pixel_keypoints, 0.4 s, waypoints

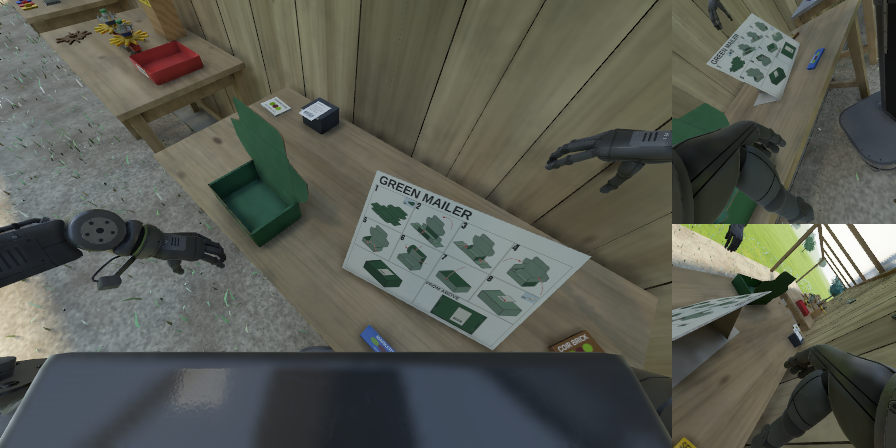R 463 -92 452, 4 34 94, -82 -52 23, 81, tips 13 -10 103, 18 88 104, 3 89 105, -11 90 103, -23 85 87. L -310 98 544, -8 55 83, -96 18 -21, 74, tips 13 4 104, 18 -83 106, 3 -83 105, -11 -83 102, -23 -82 89. Base. Head 0 58. Camera 1475, 0 -53 -85

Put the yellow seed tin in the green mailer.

R739460886723506801682476802t500500500i500500500m500500500r500500500l499502499 L340524500341569499389555502t500500500m500500500r500500500l500500500 B500500500 E499500
